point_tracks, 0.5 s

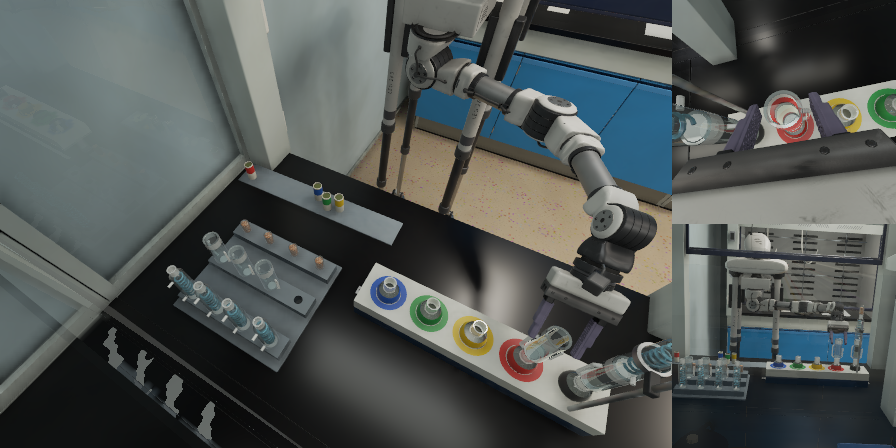R 393 209 603, -33 91 24, -86 -40 32, 62. Base. Camera 862, -4 -57 -82
0: (588.6, 281.4, 0.573)
1: (579.5, 351.5, 0.589)
2: (530.3, 328.2, 0.616)
base: (0.000, 0.000, 0.000)

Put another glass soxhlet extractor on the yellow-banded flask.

0: (593.1, 251.8, 0.566)
1: (583.7, 323.7, 0.582)
2: (533.8, 301.3, 0.609)
